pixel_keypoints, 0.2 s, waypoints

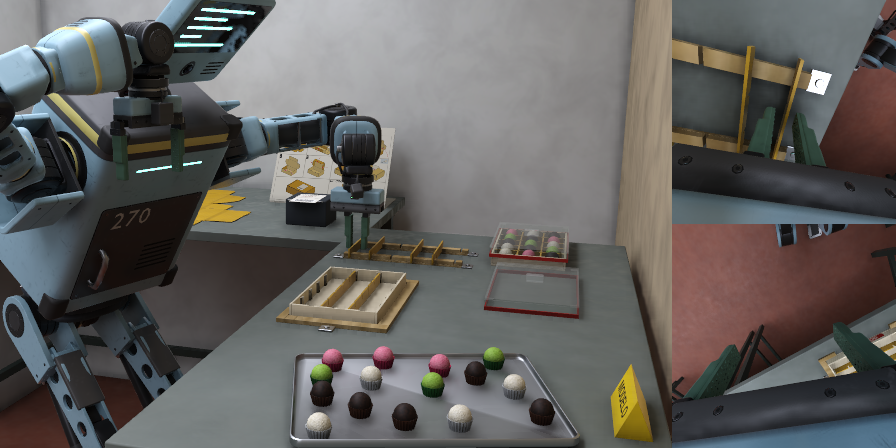R -314 -94 1401, -1 98 22, 59 -17 79, 110. L 46 42 1829, -1 98 22, -96 -7 26, 22. Base. Camera 458, 1 -98 -22

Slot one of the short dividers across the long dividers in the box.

R312310500 L520447500512526499528528500
